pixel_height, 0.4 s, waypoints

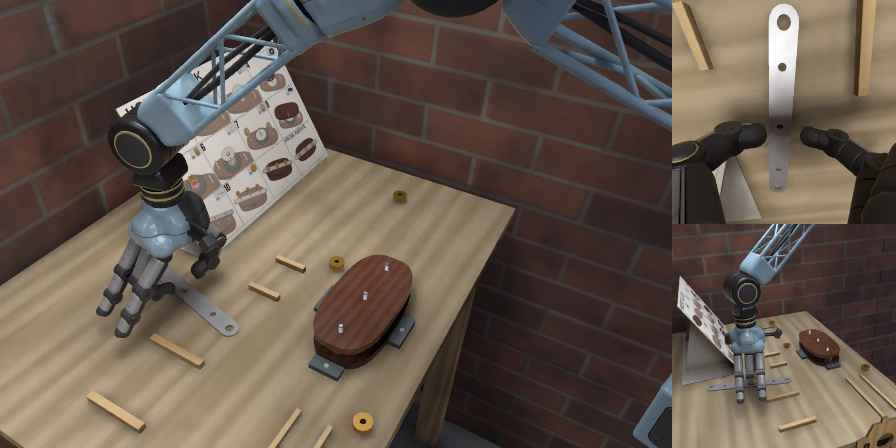R -240 654 655, 0 100 0, -69 0 -73, 35, tips 0 -31 158, 30 125 157, 0 28 160, -30 122 159. Camera 688, 1 63 78, 100 -2 0

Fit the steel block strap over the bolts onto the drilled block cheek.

R181283021500499501501t500500500i500500500m500500500r500503497
